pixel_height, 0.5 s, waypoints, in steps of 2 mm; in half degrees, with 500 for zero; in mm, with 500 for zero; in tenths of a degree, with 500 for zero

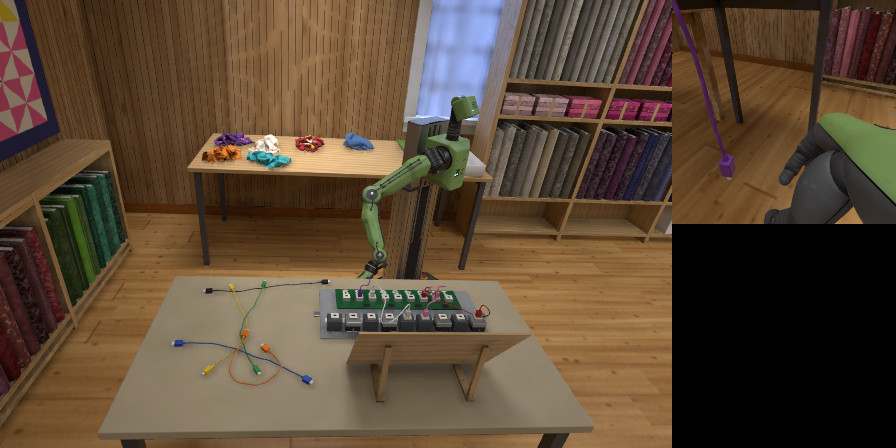R 184 1161 1434, 13 85 -52, -98 2 -22, 15, tips 15 25 124, 15 68 125, 7 43 74, -10 41 66. Base. Camera 1801, 3 47 88, 100 -6 0

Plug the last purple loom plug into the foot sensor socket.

R357308318497482496500t500500500i499501500m500500500r500500500 B500500500
